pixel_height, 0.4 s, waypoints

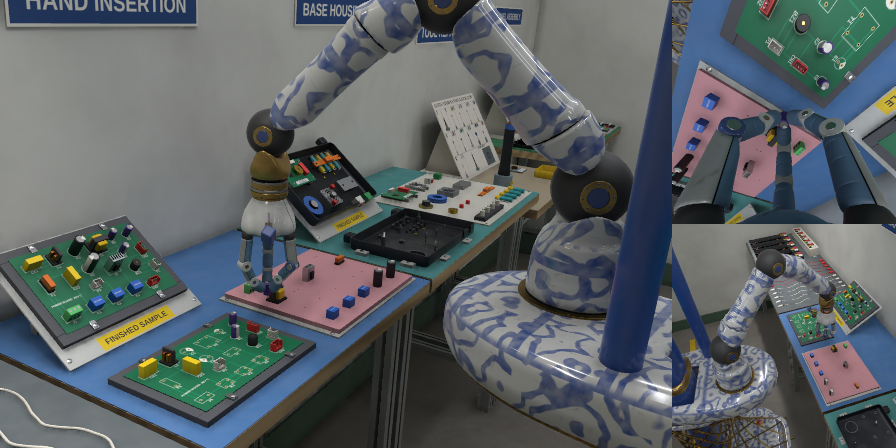R -90 449 1040, 0 100 0, -91 0 42, 8, tips 0 -12 146, 10 6 147, -11 6 147. Base. Camera 510, 2 31 95, 100 -5 0

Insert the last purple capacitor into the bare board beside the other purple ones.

R227299049500435500492t500503498i495497497m505498498 B500500500
